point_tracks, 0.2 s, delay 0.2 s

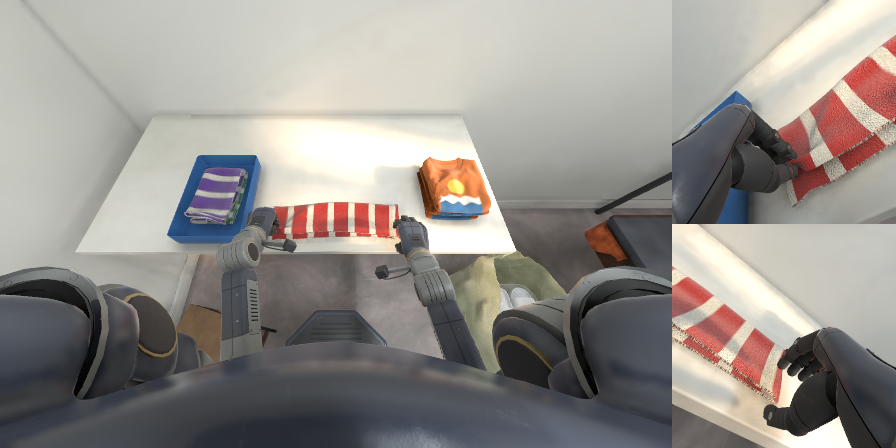R 190 37 688, -1 7 100, 0 -100 7, 45, tips 15 17 124, 21 77 126, 4 76 125, -12 76 122, -28 79 109. L -193 9 710, 0 24 97, 0 97 -24, 1, tips 15 -37 125, 21 -54 127, 4 -52 127, -12 -47 122, -27 -49 109. Base. Head 0 62. Camera 666, 0 -47 -88
0: (410.1, 234.2, 0.568)
1: (396.9, 245.7, 0.685)
2: (396.5, 224.6, 0.690)
3: (0.015, 0.017, 0.124)
4: (0.021, 0.077, 0.126)
5: (0.004, 0.076, 0.125)
6: (-0.012, 0.076, 0.122)
7: (-0.028, 0.079, 0.109)
10: (262.0, 215.4, 0.594)
11: (273.9, 229.0, 0.708)
12: (274.3, 222.6, 0.713)
13: (0.015, -0.037, 0.125)
14: (0.021, -0.054, 0.127)
15: (0.004, -0.052, 0.127)
16: (-0.012, -0.047, 0.122)
17: (-0.027, -0.049, 0.109)
base: (0.000, 0.000, 0.000)
head: (-0.001, 1.081)

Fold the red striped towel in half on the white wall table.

0: (410.1, 234.2, 0.568)
1: (397.0, 245.7, 0.685)
2: (396.6, 224.6, 0.690)
3: (0.015, 0.017, 0.125)
6: (-0.012, 0.077, 0.122)
7: (-0.028, 0.078, 0.109)
10: (261.2, 212.3, 0.585)
11: (273.3, 226.4, 0.699)
12: (273.7, 220.2, 0.704)
13: (0.016, -0.058, 0.118)
14: (0.020, -0.041, 0.122)
15: (0.005, -0.045, 0.123)
17: (-0.027, -0.050, 0.109)
